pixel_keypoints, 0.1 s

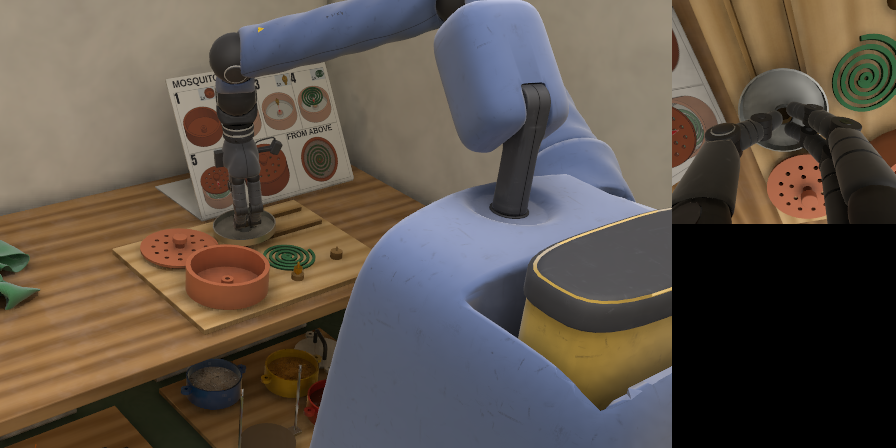R -186 -15 1892, 0 85 52, 33 49 -81, 3, tips 0 -14 177, 15 13 178, -15 12 179. Base. Camera 912, 9 -89 -45

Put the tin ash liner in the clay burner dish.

R405398495406475493409481496t500506498i500494497m500494497 B500500500
